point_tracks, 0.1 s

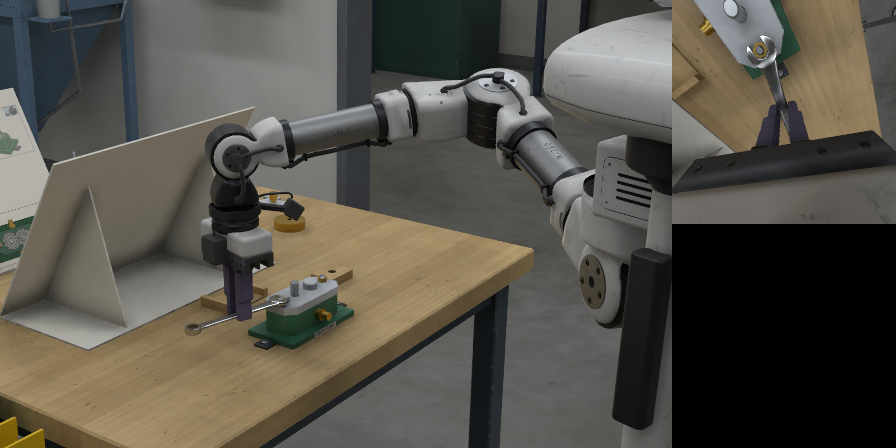R -133 117 1544, 1 95 31, 61 24 -76, 13. Base. Camera 683, 0 -94 -33
0: (234.7, 225.2, 1.506)
1: (231.9, 304.3, 1.556)
2: (244.9, 311.5, 1.531)
base: (0.000, 0.000, 0.000)

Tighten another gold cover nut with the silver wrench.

0: (231.0, 221.8, 1.516)
1: (230.2, 301.3, 1.563)
2: (236.1, 306.2, 1.546)
